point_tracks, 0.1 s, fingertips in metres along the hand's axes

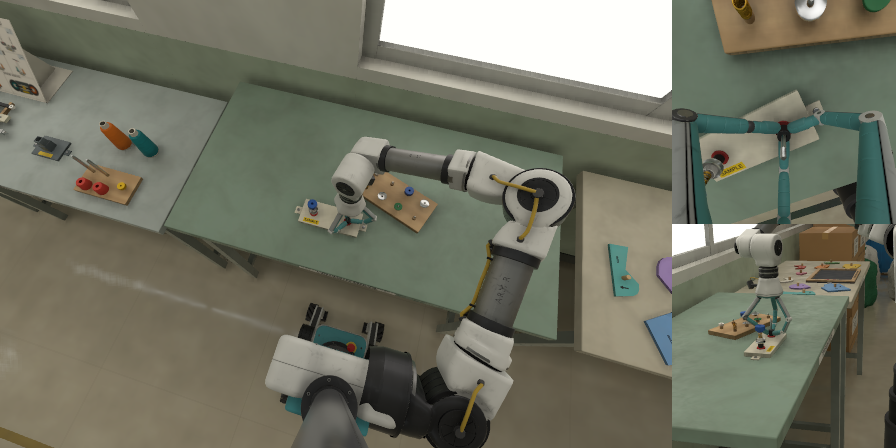R 38 -3 970, 0 36 93, 29 89 -34, 12, tips 0 -11 167, 10 6 167, -13 7 167. Camera 1804, 0 -36 -93
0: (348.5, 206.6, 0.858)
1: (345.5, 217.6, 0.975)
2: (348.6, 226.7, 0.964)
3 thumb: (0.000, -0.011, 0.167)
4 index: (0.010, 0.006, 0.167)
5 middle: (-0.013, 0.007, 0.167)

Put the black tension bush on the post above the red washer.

0: (348.5, 206.7, 0.858)
1: (345.5, 217.4, 0.976)
2: (348.7, 227.0, 0.965)
3 thumb: (0.000, -0.012, 0.167)
4 index: (0.011, 0.006, 0.167)
5 middle: (-0.014, 0.008, 0.167)
